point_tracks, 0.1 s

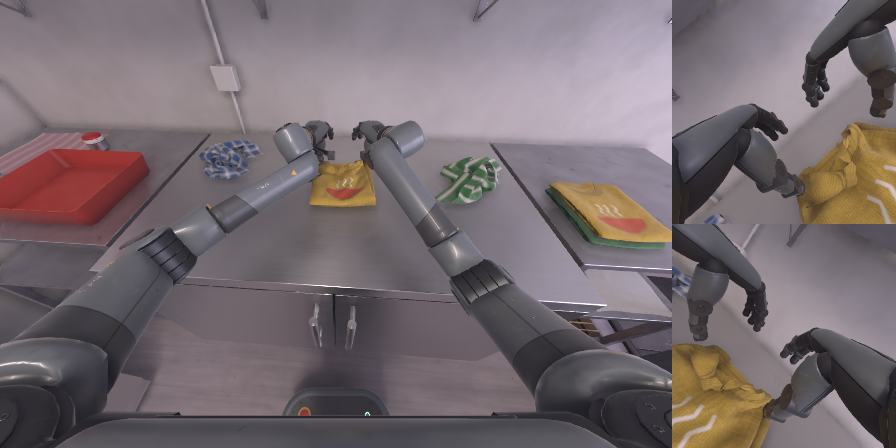R 83 -242 719, -15 23 96, -28 -94 18, 74, tips 17 3 124, 28 93 125, 6 94 125, -17 94 121. L -38 -245 722, 12 21 97, -23 96 -18, 74, tips 17 -3 125, 28 -93 126, 6 -93 125, -17 -93 121. Base. Head 0 49. Camera 483, 0 -66 -75
0: (372.7, 123.1, 0.604)
1: (365.5, 160.7, 0.711)
2: (356.6, 134.9, 0.728)
3: (0.017, 0.003, 0.124)
4: (0.028, 0.093, 0.125)
5: (0.006, 0.094, 0.125)
6: (-0.017, 0.094, 0.121)
10: (315.8, 123.2, 0.606)
11: (319.8, 160.2, 0.714)
12: (326.8, 134.3, 0.731)
13: (0.017, -0.003, 0.125)
14: (0.028, -0.093, 0.126)
15: (0.006, -0.093, 0.125)
16: (-0.017, -0.093, 0.121)
base: (0.000, 0.000, 0.000)
head: (0.000, 0.849)

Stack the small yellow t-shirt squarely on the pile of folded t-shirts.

0: (375.5, 129.3, 0.582)
1: (367.4, 167.1, 0.688)
2: (358.9, 142.2, 0.706)
3: (0.017, 0.008, 0.124)
4: (0.028, 0.089, 0.125)
5: (0.006, 0.091, 0.125)
6: (-0.017, 0.090, 0.121)
10: (314.4, 128.9, 0.584)
11: (318.5, 167.0, 0.690)
12: (326.0, 140.6, 0.709)
13: (0.017, -0.003, 0.124)
14: (0.028, -0.092, 0.125)
15: (0.006, -0.090, 0.125)
16: (-0.017, -0.090, 0.121)
head: (-0.002, 0.849)
